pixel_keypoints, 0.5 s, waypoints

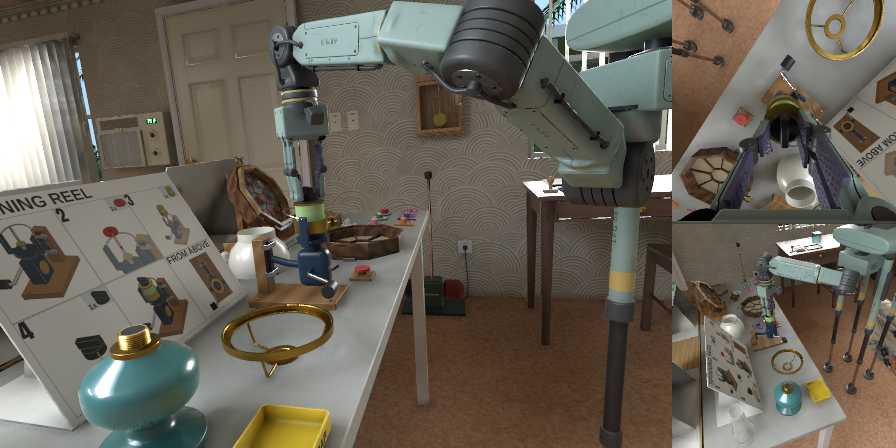R -51 -65 784, 8 98 20, -92 15 -37, 34. Camera 306, -8 -98 -20

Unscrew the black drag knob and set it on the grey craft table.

R465346499486445464458446534
